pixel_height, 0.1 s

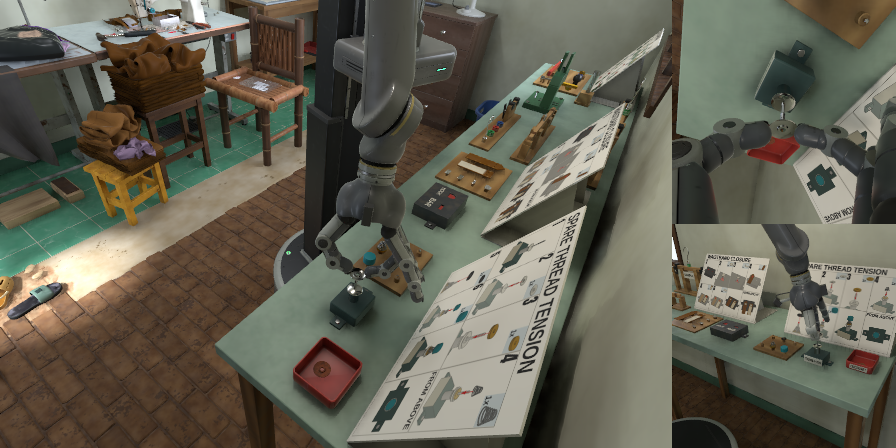R 78 503 463, -6 96 -27, 98 0 -21, 21, tips 0 -24 158, 30 108 170, 0 20 160, -30 105 171. Camera 603, 5 65 76, 100 -8 0

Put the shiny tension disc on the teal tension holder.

R357272099500500500485t500503499i500506495m500497498r500500499
